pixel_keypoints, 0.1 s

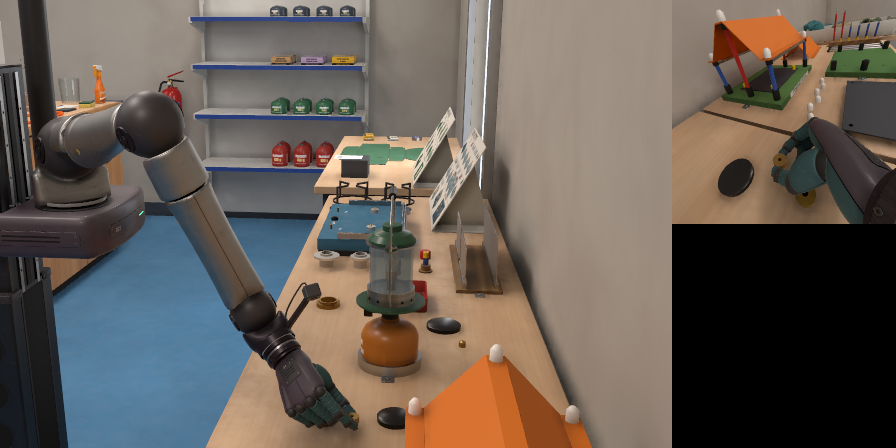R 22 305 1178, 70 68 21, 3 27 -96, 8, tips 16 31 124, 16 61 126, 7 45 62, -10 42 56, -22 42 51. Base. Camera 632, 0 -96 -27

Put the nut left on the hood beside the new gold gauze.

R459722503512789500513799506t501510497i501489497m500500500r500500501l500500500 B500500500
